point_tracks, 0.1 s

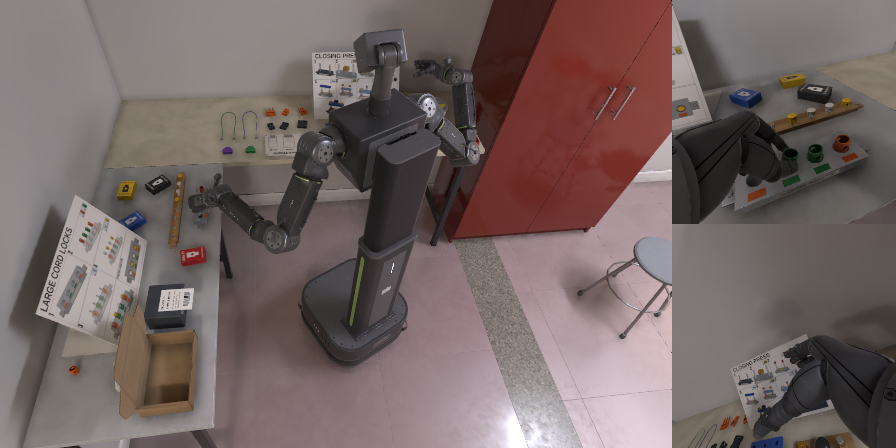R 329 -635 1790, -95 5 30, 17 -75 64, 81, tips 13 -10 103, 18 89 104, 3 90 105, -11 90 102, -24 88 86. L -523 -82 1682, -12 12 99, 99 -10 14, 2, tips 13 -29 105, 14 -50 105, 5 -37 57, -8 -34 50, -18 -34 45. Base. Camera 1309, 6 -64 -77
0: (445.3, 63.4, 1.753)
1: (414.6, 74.6, 1.758)
2: (415.8, 61.6, 1.822)
3: (0.013, -0.010, 0.103)
4: (0.018, 0.089, 0.104)
5: (0.003, 0.090, 0.105)
6: (-0.011, 0.090, 0.102)
7: (-0.024, 0.088, 0.086)
10: (193.1, 196.2, 1.563)
11: (202.1, 201.4, 1.683)
12: (196.2, 202.0, 1.680)
13: (0.013, -0.029, 0.105)
14: (0.014, -0.050, 0.105)
15: (0.005, -0.037, 0.057)
16: (-0.008, -0.034, 0.050)
17: (-0.018, -0.034, 0.045)
base: (0.000, 0.000, 0.000)

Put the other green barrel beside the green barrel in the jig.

0: (445.3, 63.4, 1.753)
1: (414.6, 74.6, 1.758)
2: (415.8, 61.6, 1.821)
10: (193.6, 201.1, 1.564)
11: (202.0, 202.0, 1.684)
12: (196.6, 202.5, 1.681)
13: (0.014, -0.034, 0.103)
14: (0.014, -0.045, 0.104)
16: (-0.008, -0.035, 0.050)
17: (-0.017, -0.034, 0.045)
